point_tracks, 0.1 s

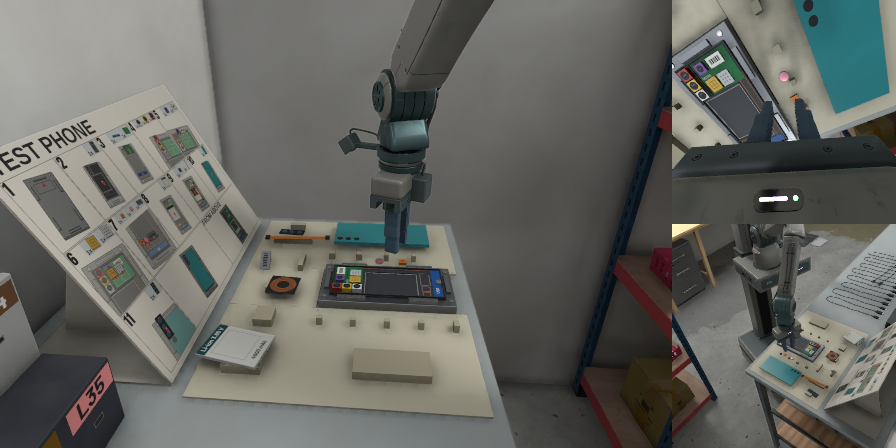R 95 25 722, 1 90 44, 46 -40 79, 26. Camera 390, -1 -90 -44
0: (399.2, 166.5, 0.669)
1: (389.8, 245.4, 0.704)
2: (400.3, 233.0, 0.740)

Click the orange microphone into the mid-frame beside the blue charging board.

0: (404.6, 166.4, 0.678)
1: (397.5, 244.7, 0.711)
2: (402.7, 231.7, 0.750)
